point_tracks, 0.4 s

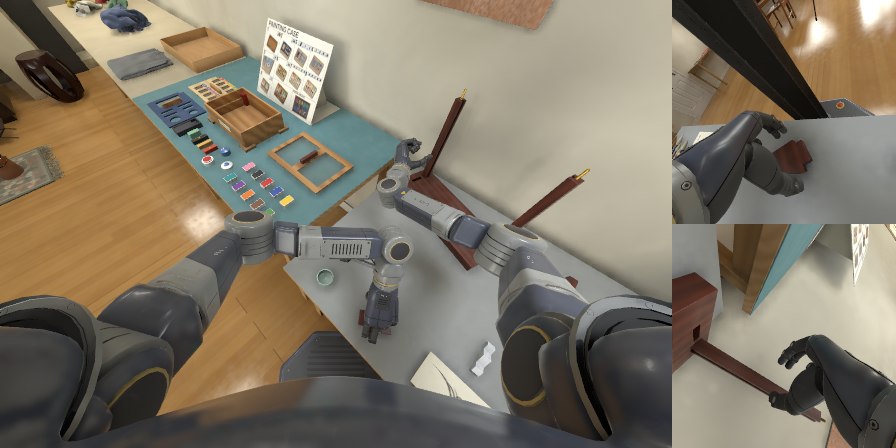R 289 -242 748, 90 -37 23, -44 -76 49, 44, tips 15 18 125, 24 76 126, 7 77 125, -10 40 66, -21 39 59. L 90 246 598, 0 54 84, 18 -83 53, 75, tips 15 -2 125, 23 -93 126, 7 -91 126, -10 -40 66, -22 -39 60. Base. Head 0 57. Camera 674, 0 -54 -84
0: (391.4, 161.6, 0.720)
1: (427.8, 156.4, 0.733)
2: (415.8, 144.9, 0.764)
3: (0.015, 0.018, 0.125)
4: (0.024, 0.076, 0.126)
5: (0.007, 0.077, 0.125)
6: (-0.010, 0.040, 0.066)
7: (-0.021, 0.039, 0.059)
10: (375.6, 304.8, 0.497)
11: (370.3, 297.2, 0.623)
12: (366.9, 334.6, 0.573)
13: (0.015, -0.002, 0.125)
14: (0.023, -0.093, 0.126)
15: (0.007, -0.091, 0.126)
16: (-0.010, -0.040, 0.066)
17: (-0.022, -0.039, 0.060)
base: (0.000, 0.000, 0.000)
head: (-0.001, 1.001)

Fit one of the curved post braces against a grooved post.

0: (391.4, 161.6, 0.720)
1: (427.7, 156.4, 0.733)
2: (415.8, 144.9, 0.764)
7: (-0.021, 0.039, 0.060)
10: (373.8, 307.3, 0.517)
11: (369.1, 300.2, 0.642)
12: (365.8, 334.8, 0.594)
13: (0.015, -0.005, 0.125)
14: (0.023, -0.092, 0.126)
15: (0.006, -0.089, 0.126)
16: (-0.010, -0.040, 0.065)
17: (-0.021, -0.039, 0.060)
head: (0.000, 0.998)
